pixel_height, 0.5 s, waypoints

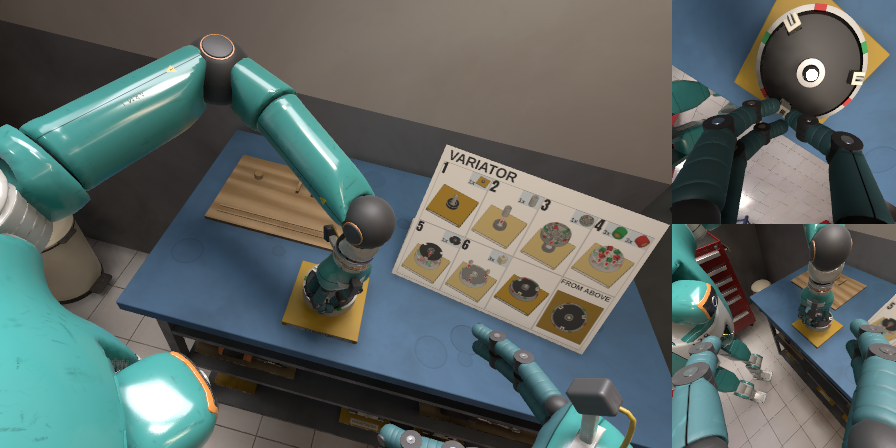R 158 357 119, -59 50 64, 76 5 65, 126, tips 0 -75 146, 12 74 147, -12 74 147. L 72 599 338, -10 99 4, 94 8 33, 0, tips 0 10 145, 12 -12 147, -12 -2 144. Base. Camera 687, 10 75 66, 99 -14 0

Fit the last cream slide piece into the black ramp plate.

R446384331500500500500 L328302082500500500501t500494497i500511495m500501500 B500500500
